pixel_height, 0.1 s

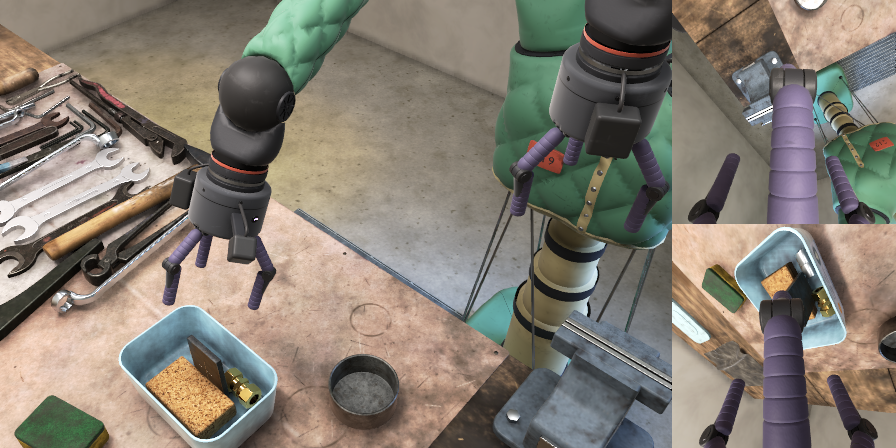R -154 580 497, -29 90 -32, 62 43 66, 100. L 221 404 457, 0 100 0, -74 0 68, 102. Camera 764, 0 69 73, 100 1 0

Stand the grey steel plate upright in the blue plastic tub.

R211260226504500496500 L571199361500500500500
